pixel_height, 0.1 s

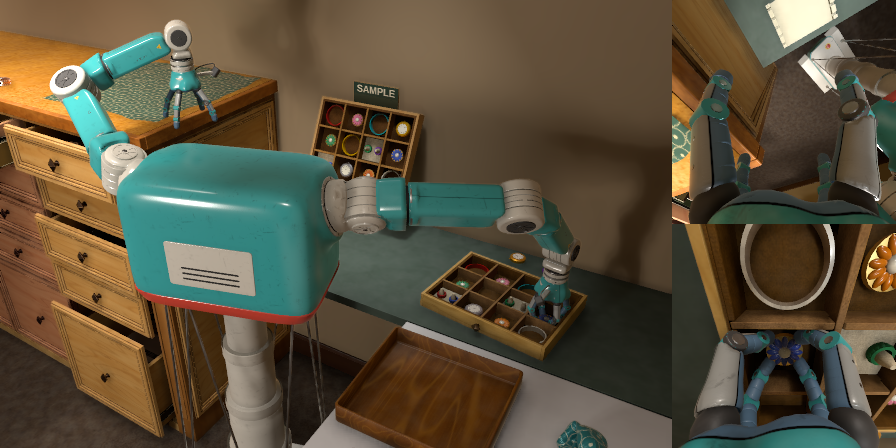R 524 998 1226, -1 100 0, -9 0 100, 33, tips 0 -23 124, 24 0 123, 0 24 123, -23 0 123. L -409 560 1574, 0 100 0, 96 0 -27, 126, tips 0 73 123, 73 0 123, 0 -73 123, -73 0 123. Base. Camera 1021, -1 50 87, 100 2 0

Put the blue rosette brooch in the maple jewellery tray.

R545319018500500500485t500512495i484502493m502484493r514502494 L189114461 B500500500
